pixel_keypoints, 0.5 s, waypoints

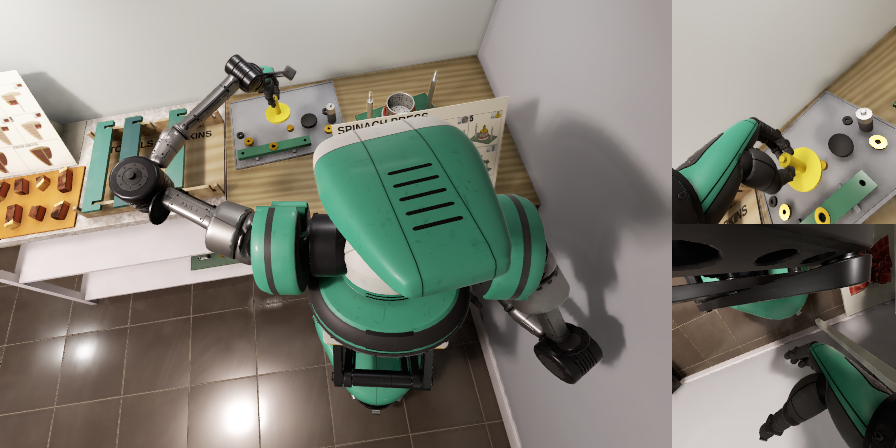R 388 223 1021, 59 80 10, -14 -2 99, 96, tips 15 -12 123, 21 106 124, 4 106 125, -13 107 122, -28 104 102. L -181 -361 1002, 8 39 92, 2 92 -40, 13, tips 14 -32 124, 24 -60 126, 6 -60 125, -10 -41 58, -21 -40 52. Base. Camera 1778, -8 -40 -91

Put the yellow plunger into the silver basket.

R607563500 L466229440473291448473281444t504473489i497516494m499511495r499497498l500499499 B500500500
